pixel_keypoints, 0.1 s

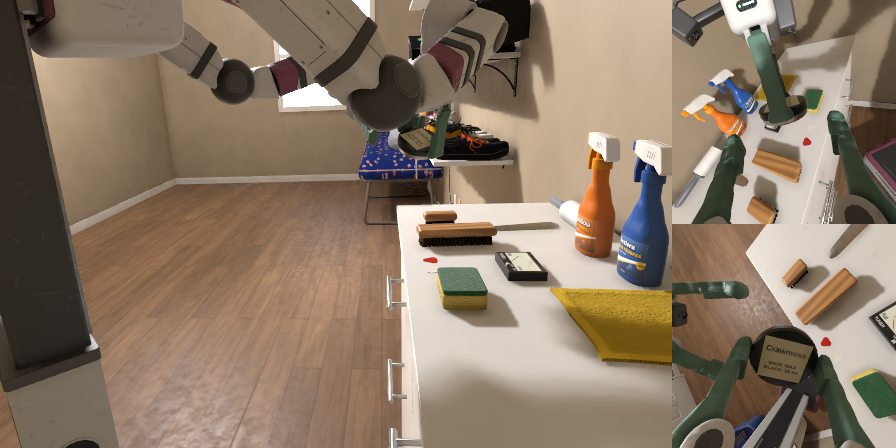R 154 -159 844, -6 70 71, 51 63 -59, 76. L 118 -185 902, 51 63 -59, -86 32 -40, 100. Camera 329, -4 -96 -29

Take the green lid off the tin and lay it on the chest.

R597277500568351497597388503 L528318494
